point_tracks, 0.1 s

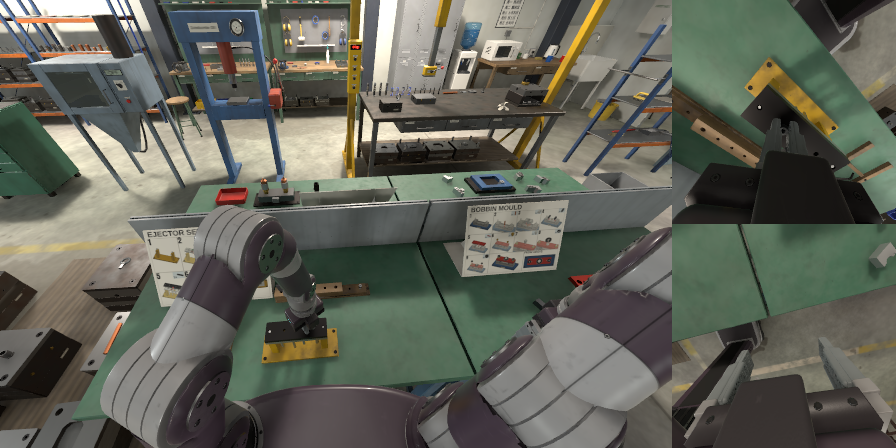R 492 281 578, 0 73 69, 100 -1 1, 94. L -83 304 712, 1 72 70, -79 43 -44, 12. Base. Camera 861, 0 -72 -69
0: (573.1, 317.0, 0.495)
1: (515.7, 340.1, 0.577)
2: (562.4, 339.2, 0.578)
10: (303.0, 305.9, 0.629)
11: (302.7, 328.4, 0.706)
12: (311.6, 321.8, 0.719)
base: (0.000, 0.000, 0.000)

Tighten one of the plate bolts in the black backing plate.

0: (572.8, 316.8, 0.495)
1: (515.5, 340.0, 0.577)
2: (562.2, 339.0, 0.578)
10: (302.6, 305.7, 0.630)
11: (303.2, 325.6, 0.712)
12: (309.9, 324.6, 0.714)
